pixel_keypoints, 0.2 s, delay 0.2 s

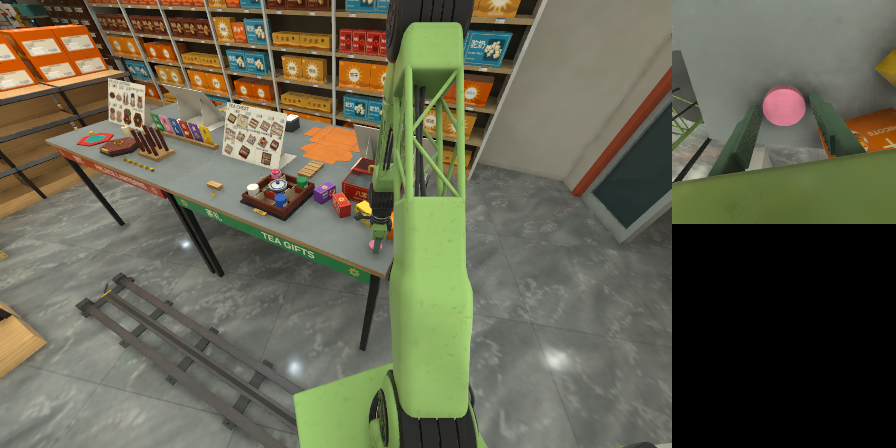R 156 83 984, 0 73 68, 9 -68 73, 64. Base. Head -16 43. Camera 746, 0 -73 -69

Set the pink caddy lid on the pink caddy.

R542498501539540509538521495 B500500500
